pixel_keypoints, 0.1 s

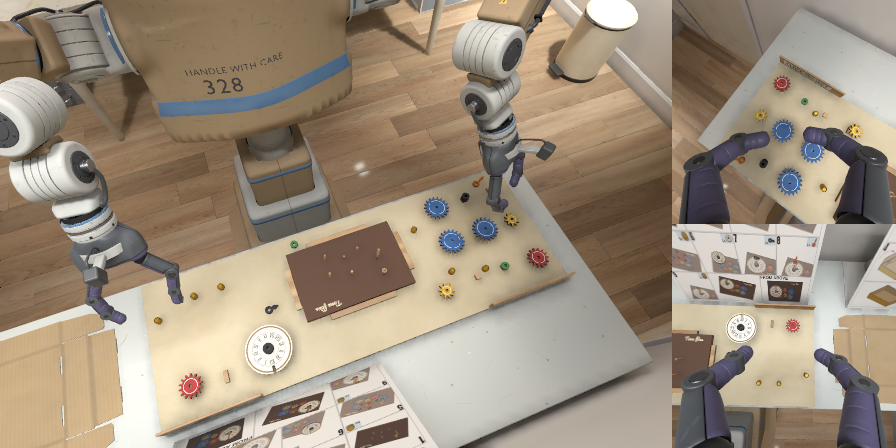R -293 127 592, 19 81 56, -94 31 -14, 72, tips 0 -44 146, 0 44 147. L 338 -57 741, 43 63 65, -56 75 -36, 35, tips 0 29 134, 0 -22 128. Base. Camera 1651, -2 -44 -90

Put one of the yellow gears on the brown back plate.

R272532500342605501280637500t500500500i500500500 L666390514671473513680439518t500501496i500495502 B500500500
